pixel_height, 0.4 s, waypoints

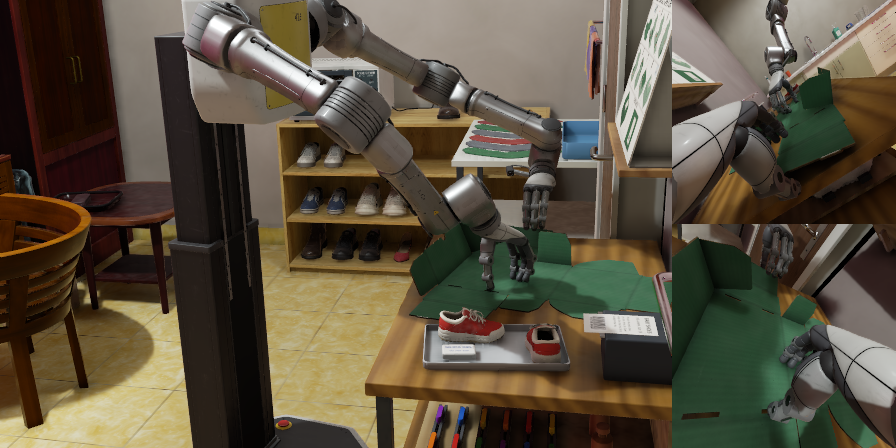R 317 655 1645, 1 100 0, 82 -1 57, 63, tips 12 12 134, 25 91 136, 7 91 135, -11 92 131. L 443 640 1937, -13 90 -42, 26 44 86, 68, tips 12 -9 134, 25 -94 136, 6 -94 135, -11 -94 131. Base. Camera 673, -2 30 95, 100 5 0

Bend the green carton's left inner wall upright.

R501286001502500500504t500500500i500500499m500507501r500500500 L527225044501500500501t500501500i500499500m500499500r500500500 B500500499
